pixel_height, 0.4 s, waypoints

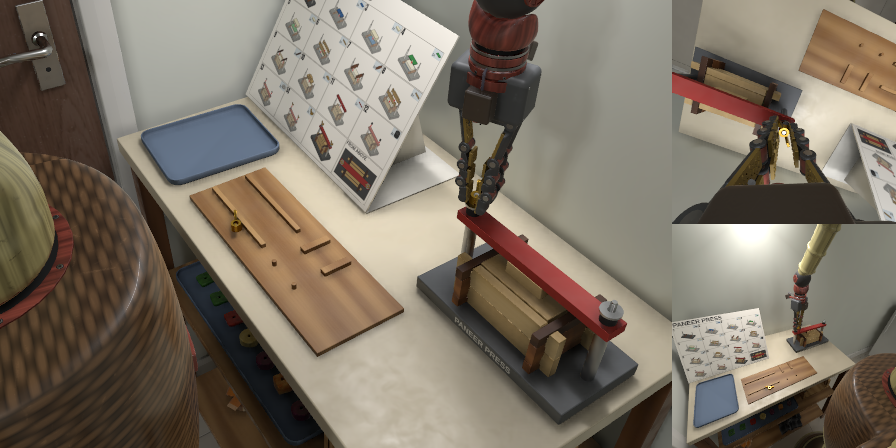R 181 569 721, 0 100 0, -84 1 54, 16. Camera 732, 0 66 75, 100 0 0

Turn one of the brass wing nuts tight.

R475188163500503500532
